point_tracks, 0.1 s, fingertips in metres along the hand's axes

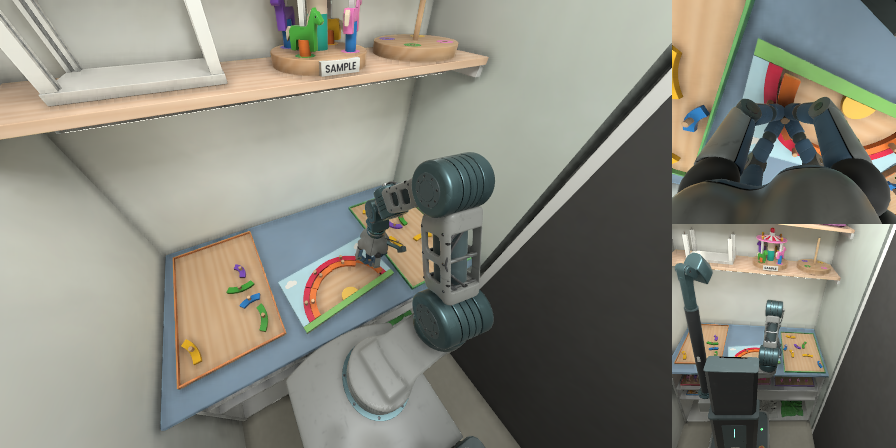R 130 136 849, 0 68 73, -98 16 -15, 7, tips 0 -11 157, 13 0 156, 0 15 158, -13 0 157. Base. Camera 785, 0 -69 -73
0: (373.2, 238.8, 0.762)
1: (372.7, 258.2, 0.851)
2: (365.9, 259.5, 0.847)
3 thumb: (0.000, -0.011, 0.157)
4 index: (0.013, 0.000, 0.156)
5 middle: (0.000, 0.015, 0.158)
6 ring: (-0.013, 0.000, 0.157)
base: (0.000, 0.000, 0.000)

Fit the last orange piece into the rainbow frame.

0: (373.4, 239.5, 0.764)
1: (372.0, 258.9, 0.853)
2: (367.0, 259.9, 0.850)
3 thumb: (0.000, -0.001, 0.152)
4 index: (0.000, 0.001, 0.149)
5 middle: (-0.001, -0.002, 0.149)
6 ring: (0.003, 0.001, 0.149)
